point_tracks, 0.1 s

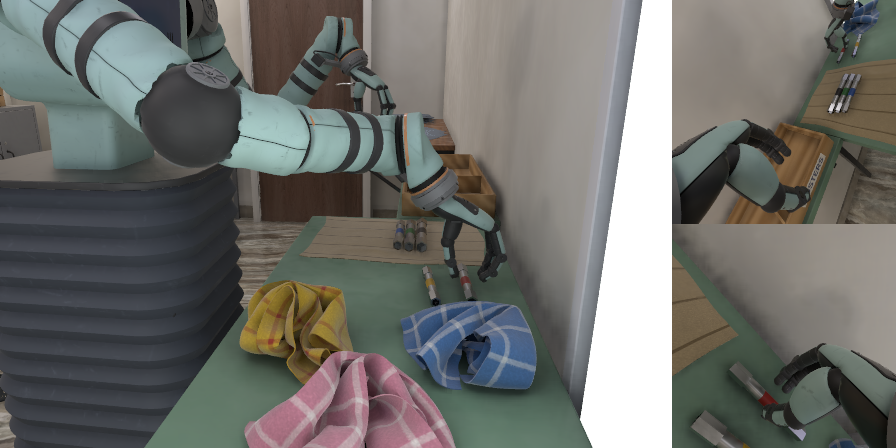R 185 64 707, 1 96 30, 99 2 -12, 25, tips 12 21 105, 18 58 106, 3 58 106. L 78 -231 1114, 1 96 29, -83 -15 54, 39, tips 13 -13 104, 18 -66 105, 4 -65 105. Base. Camera 297, -1 -96 -29
0: (473.8, 184.8, 0.672)
1: (451.4, 268.6, 0.710)
2: (484.4, 269.7, 0.705)
3: (0.012, 0.021, 0.105)
4: (0.018, 0.058, 0.106)
5: (0.003, 0.058, 0.106)
10: (371.2, 60.2, 1.080)
11: (359.0, 117.2, 1.130)
12: (382.5, 118.3, 1.098)
13: (0.013, -0.013, 0.104)
14: (0.018, -0.066, 0.105)
15: (0.004, -0.065, 0.105)
base: (0.000, 0.000, 0.000)

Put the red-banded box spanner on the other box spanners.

0: (472.3, 192.5, 0.676)
1: (450.3, 275.5, 0.713)
2: (483.2, 276.6, 0.708)
3: (0.013, 0.021, 0.105)
10: (371.0, 60.2, 1.080)
11: (358.9, 117.1, 1.130)
12: (382.4, 118.2, 1.099)
13: (0.013, -0.014, 0.104)
14: (0.018, -0.065, 0.105)
